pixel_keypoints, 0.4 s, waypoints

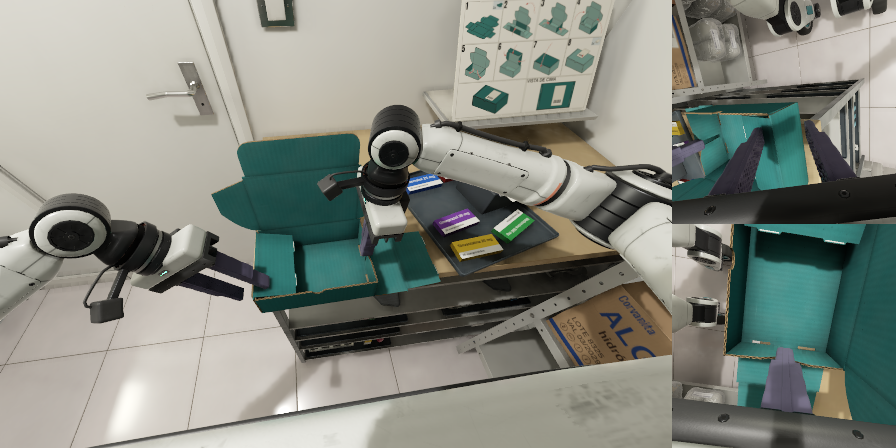R 63 51 521, -4 61 79, -15 -78 60, 0. L -162 118 476, 54 45 71, -83 43 35, 56. Base. Head -8 52. Camera 1352, 0 -62 -79

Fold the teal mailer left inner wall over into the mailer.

R539482511531545508528533508 L375560524407604514428595556 B500500500 E499500
